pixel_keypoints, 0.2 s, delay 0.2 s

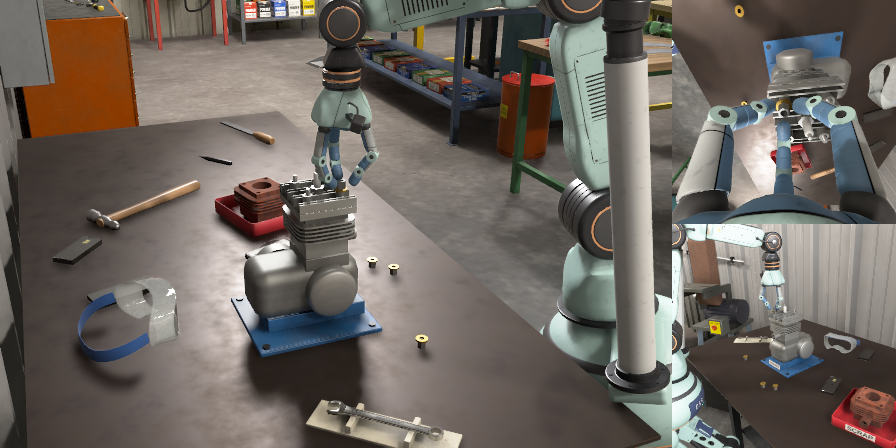R 8 -78 1244, 0 91 41, -97 -11 23, 25, tips 0 -20 146, 18 10 146, -18 10 146. Base. Camera 711, 0 -91 -41

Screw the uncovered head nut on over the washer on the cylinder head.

R504325502514430510494434493t500504500i496498500m504498500 B500500500
